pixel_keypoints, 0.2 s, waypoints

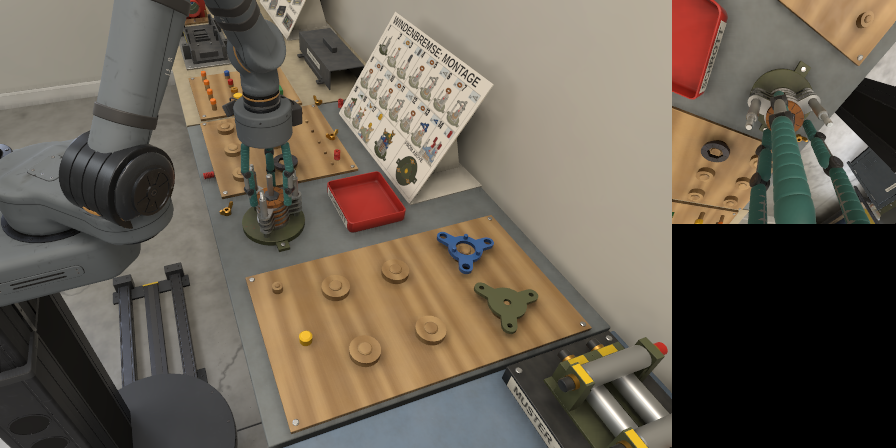R -131 -62 969, -2 73 68, 6 68 -73, 61. Base. Camera 1549, 1 -73 -68

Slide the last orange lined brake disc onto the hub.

R430377500435432503434474497 B500500500
